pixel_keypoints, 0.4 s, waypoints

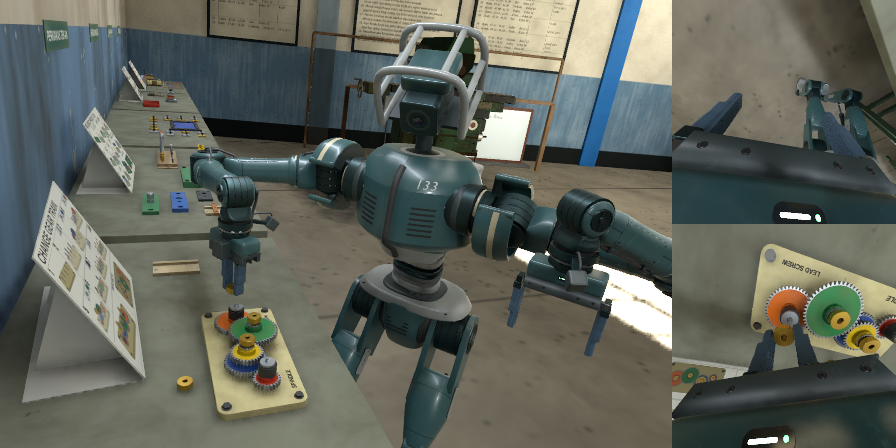R -219 132 1019, -11 93 35, 75 30 -58, 26. L 350 177 784, -9 93 35, -83 -27 50, 110. Base. Camera 607, 10 -93 -34

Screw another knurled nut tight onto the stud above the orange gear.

R400517490392591487403601493 L731561500 B500500500
